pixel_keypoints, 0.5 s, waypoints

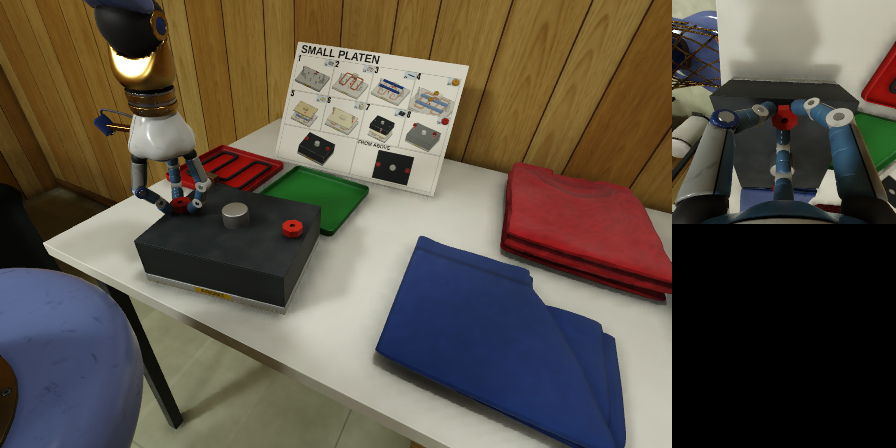R -255 -37 551, -7 80 60, 66 -42 62, 25, tips 0 -19 146, 18 7 147, -20 11 147. Camera 416, 7 -80 -60

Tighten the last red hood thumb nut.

R326358500325476490362454510t500489500i507507499m495504500
